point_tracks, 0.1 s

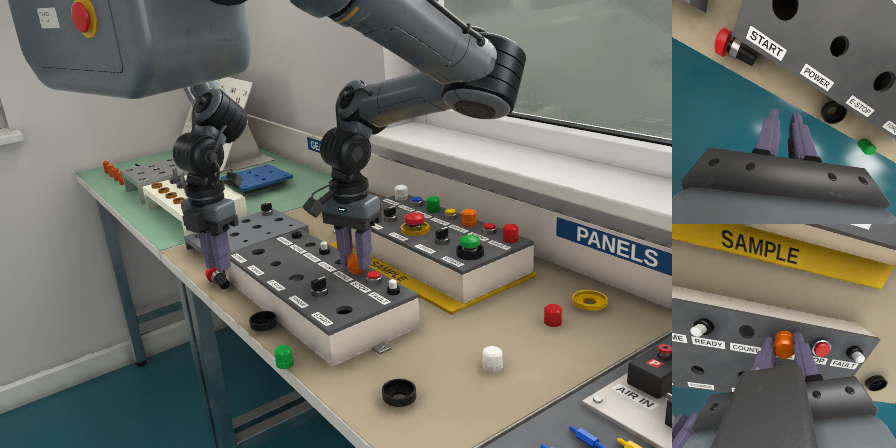R 36 65 1210, 9 92 38, 81 15 -56, 29. L -220 70 1230, 10 92 37, 79 16 -59, 18. Base. Camera 601, -10 -92 -37
0: (348.9, 196.9, 1.164)
1: (343.6, 256.0, 1.223)
2: (365.7, 260.7, 1.196)
10: (206.0, 200.3, 1.185)
11: (223.9, 262.6, 1.219)
12: (210.0, 258.8, 1.241)
base: (0.000, 0.000, 0.000)

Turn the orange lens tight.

0: (349.3, 197.0, 1.163)
1: (341.2, 255.1, 1.228)
2: (369.1, 261.9, 1.190)
10: (206.5, 200.2, 1.185)
11: (224.5, 262.5, 1.219)
12: (210.5, 258.6, 1.241)
